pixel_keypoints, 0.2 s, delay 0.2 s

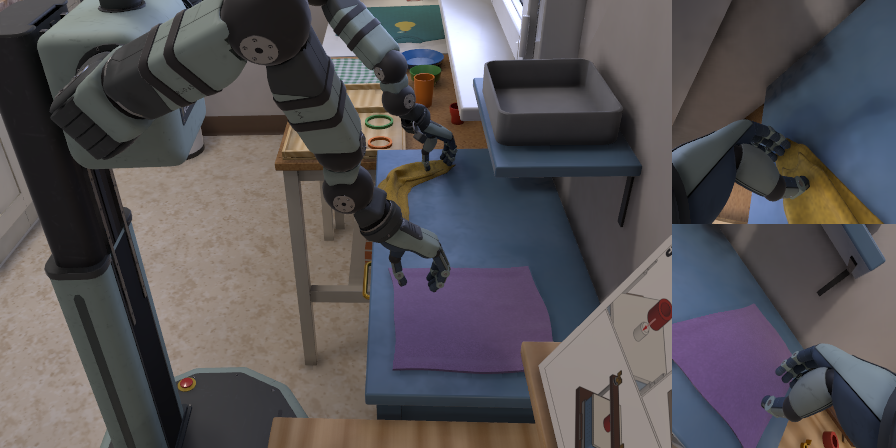R 124 83 1009, 6 83 56, 100 -7 -1, 30, tips 12 18 104, 18 61 105, 3 61 106, -11 61 102. L 232 -137 1497, 5 82 57, -90 29 -34, 42, tips 13 -13 104, 18 -67 105, 3 -67 106, -10 -67 103. Base. Camera 1537, -6 -83 -56

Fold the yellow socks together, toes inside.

R580481500562581500597578500t500500500i500500500m500500500r500499500 L602341503588418502613407503t500500500i500501500m500501500r500501500 B500500500
